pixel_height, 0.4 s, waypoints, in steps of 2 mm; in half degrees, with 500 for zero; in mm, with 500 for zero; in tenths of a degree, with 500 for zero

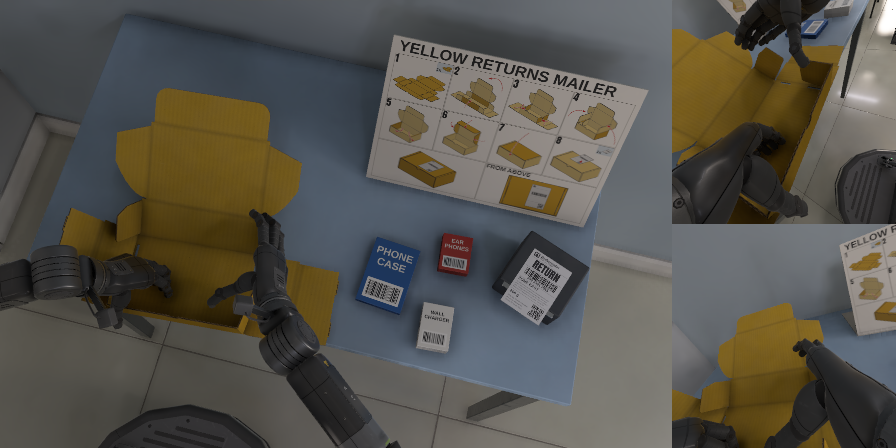R -176 1196 349, -75 56 35, 41 -3 91, 96, tips 15 -36 106, 21 130 107, 4 130 108, -13 131 105, -30 123 86. L -337 1271 279, -4 95 -31, -74 -24 -63, 85, tips 16 4 125, 21 -96 126, 3 -96 124, -12 -92 122, -27 -92 108. Base. Camera 2082, 1 95 32, 100 -1 0

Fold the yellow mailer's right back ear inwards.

R230253433484500507500t500500500i500500500m500500500r500500500l499502497 L141307402497501501501t499499500i500501500m501498502r500499500l500499499 B500500500
